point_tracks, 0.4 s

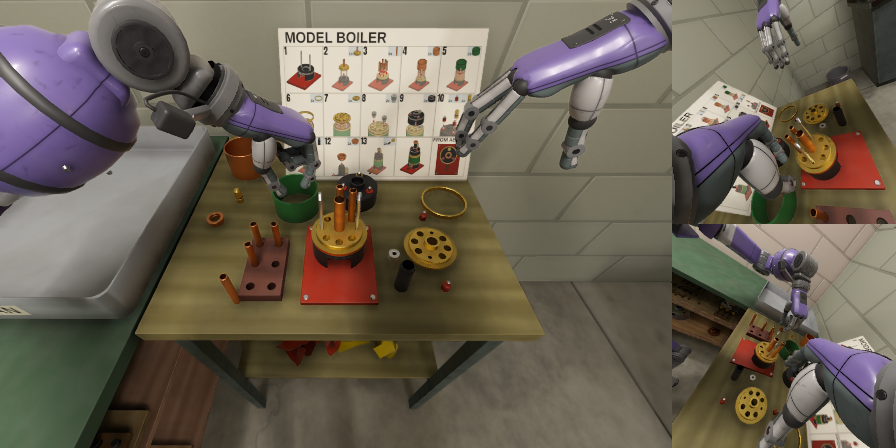R 216 -86 332, 0 67 74, -97 -19 18, 96, tips 15 -12 123, 21 106 124, 4 106 125, -13 107 122. L -63 -58 406, 2 65 76, -90 35 -27, 11, tips 15 -29 124, 15 -65 125, 7 -44 74, -10 -40 66. Base. Head 0 48. Camera 412, 0 -67 -74
0: (580.1, 33.5, 0.243)
1: (567.9, 158.6, 0.321)
2: (463.8, 144.3, 0.342)
3: (0.015, -0.012, 0.123)
4: (0.021, 0.106, 0.124)
5: (0.004, 0.106, 0.125)
6: (-0.013, 0.107, 0.122)
10: (277.4, 103.8, 0.315)
11: (282.5, 186.9, 0.402)
12: (301.9, 180.5, 0.410)
13: (0.015, -0.029, 0.124)
14: (0.015, -0.065, 0.125)
15: (0.007, -0.044, 0.074)
16: (-0.010, -0.040, 0.066)
base: (0.000, 0.000, 0.000)
head: (-0.001, 0.838)

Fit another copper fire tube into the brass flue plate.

0: (580.0, 33.4, 0.242)
1: (567.9, 158.6, 0.321)
2: (463.8, 144.3, 0.342)
10: (218.1, 141.2, 0.316)
11: (233.6, 216.2, 0.402)
12: (254.7, 210.7, 0.409)
13: (0.015, -0.028, 0.124)
15: (0.007, -0.043, 0.073)
